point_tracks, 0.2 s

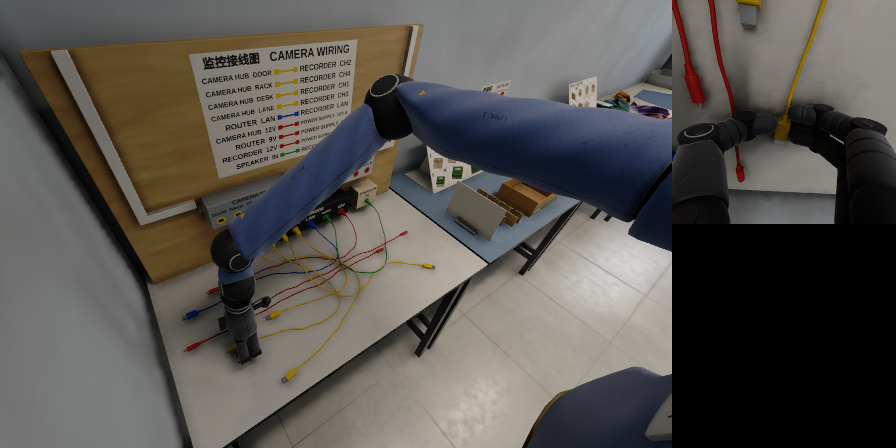R -261 333 824, -16 77 62, 58 58 -58, 10, tips 0 -18 159, 15 13 160, -15 16 161. Base. Camera 822, 6 -73 -68
0: (238.6, 319.0, 0.750)
1: (238.0, 339.6, 0.833)
2: (242.4, 348.6, 0.816)
3: (0.000, -0.018, 0.159)
4: (0.015, 0.013, 0.160)
5: (-0.015, 0.016, 0.161)
base: (0.000, 0.000, 0.000)

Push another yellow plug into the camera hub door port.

0: (238.8, 319.1, 0.752)
1: (238.1, 339.6, 0.834)
2: (242.5, 348.7, 0.817)
3: (0.000, -0.020, 0.158)
4: (0.015, 0.009, 0.160)
5: (-0.015, 0.016, 0.160)
